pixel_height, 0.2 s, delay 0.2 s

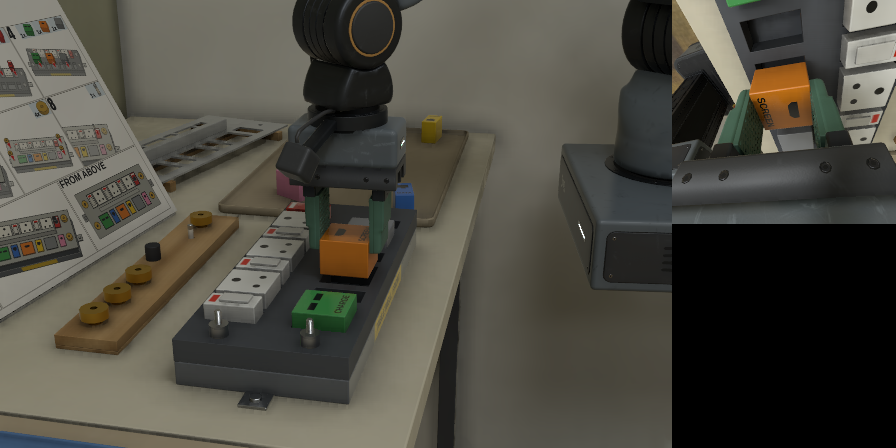R 8 298 776, 0 100 0, -97 0 23, 44. Base. Camera 381, 0 35 94, 100 1 0

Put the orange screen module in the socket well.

R348242074500500500490
